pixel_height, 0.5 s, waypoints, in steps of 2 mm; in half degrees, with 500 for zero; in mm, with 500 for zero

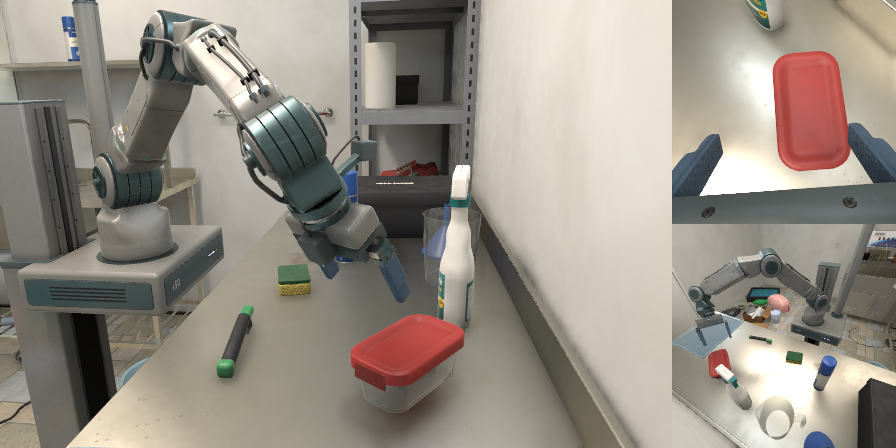R 30 241 604, 37 85 38, 72 0 -70, 110. Camera 1306, -1 27 96, 100 2 0

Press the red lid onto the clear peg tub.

R343265543500500500500
